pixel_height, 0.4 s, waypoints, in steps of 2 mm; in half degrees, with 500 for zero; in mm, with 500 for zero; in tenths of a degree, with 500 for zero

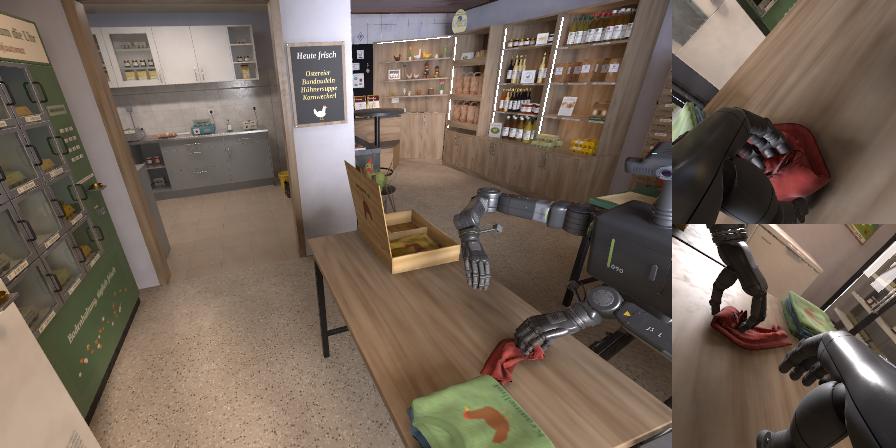R 442 641 872, -3 95 -31, -9 -31 -95, 62, tips 15 8 124, 21 85 125, 4 85 125, -12 86 121, -28 88 109. L 520 723 673, -17 98 3, 98 17 -14, 46, tips 15 -16 124, 21 -77 126, 4 -77 125, -13 -77 122, -27 -80 110. Base. Camera 1543, -2 42 91, 100 6 0

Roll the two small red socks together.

R478281451500500500499t500499500i500499500m500500500r500500500l500500500 L532344410499500498483t500491500i500510500m500508500r500510500l500510500 B500500500
